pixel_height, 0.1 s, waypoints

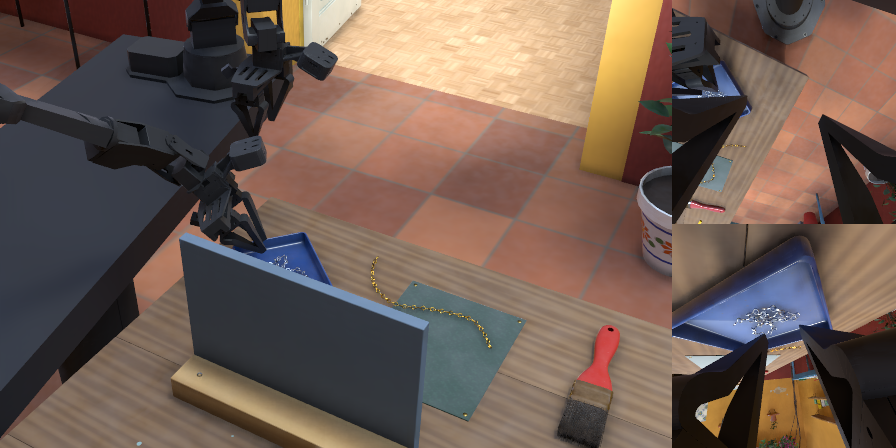R -113 799 1052, 65 76 -1, -6 6 100, 30. L -111 680 1195, -2 100 -3, 34 3 94, 66. Camera 850, 0 59 81, 100 0 0

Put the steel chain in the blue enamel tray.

R246226075502500499499 L264123170500500500500
